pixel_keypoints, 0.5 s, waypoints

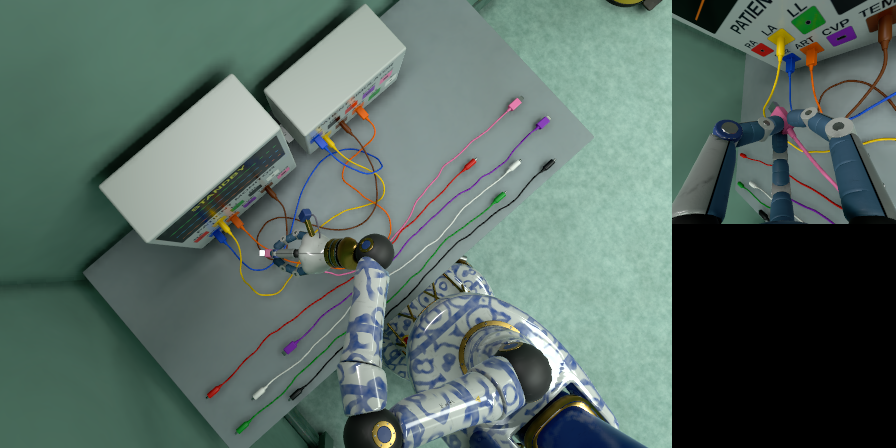R -129 65 1122, -81 4 58, 59 4 81, 10, tips 0 -9 143, 14 4 145, -15 3 146. Base. Camera 1274, 0 -8 -100

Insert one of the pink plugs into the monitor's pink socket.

R499507501462468509467473501t500501499i489498495m512499495
